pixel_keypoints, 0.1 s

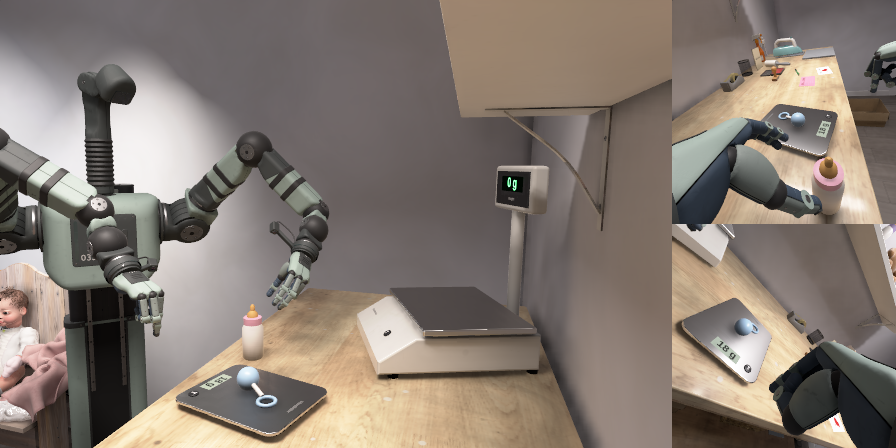R -329 194 841, 19 98 -5, 76 -18 -62, 0, tips 18 37 67, 14 40 105, 5 37 62, -9 34 56. L -133 159 1006, -59 80 -11, -35 -13 93, 70, tips 13 2 105, 20 -81 105, 5 -80 105, -8 -34 55. Camera 415, 1 -99 -12

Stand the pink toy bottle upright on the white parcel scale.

R308561500t500500500i499500500m500500500r500500500 L471545509432601506442618507t500500500i500500500m500500500r500500500
